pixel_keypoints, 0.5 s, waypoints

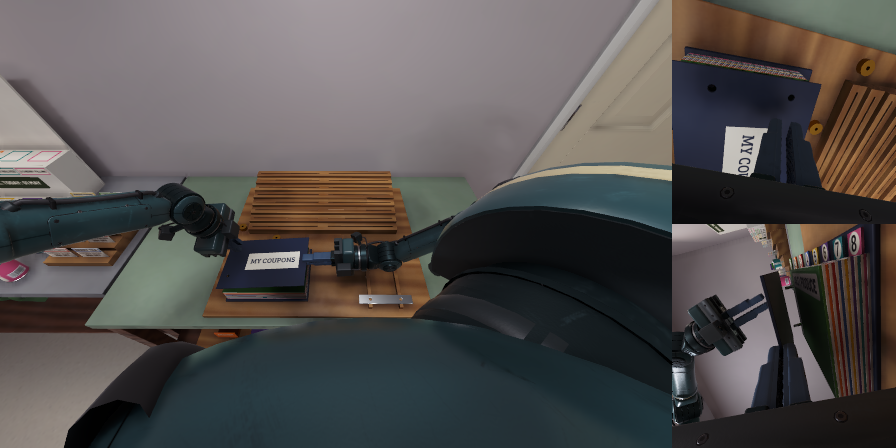R -74 92 597, -100 4 6, 7 66 75, 2. L -257 55 592, 9 43 90, 0 -90 43, 7. Base. Head -35 49. Camera 610, 0 -66 -75

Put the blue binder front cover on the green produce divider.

R517551502470551506472555496 L373501500401521503399539497 B500501500
